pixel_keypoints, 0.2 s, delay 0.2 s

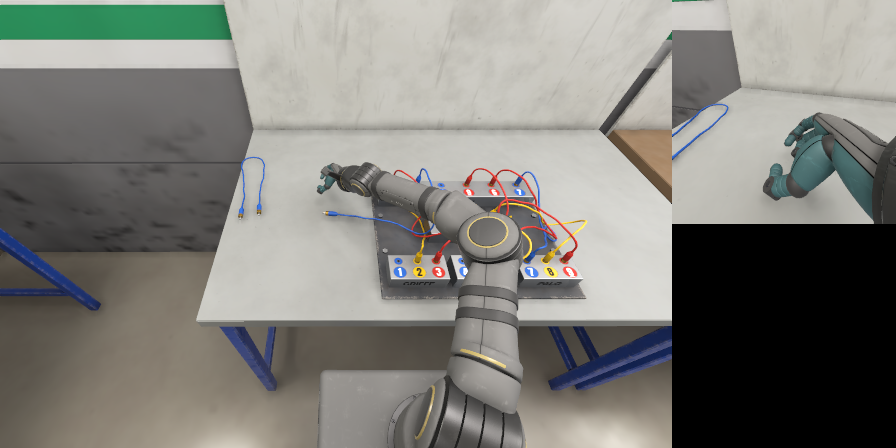R -48 -116 886, -67 39 63, 15 -76 63, 18, tips 14 18 91, 14 61 91, 5 37 62. Base. Head 0 50. Camera 651, 0 -64 -77

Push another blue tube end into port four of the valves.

R511407498482443501484433495t500500500i500500500m500500501 B435436499
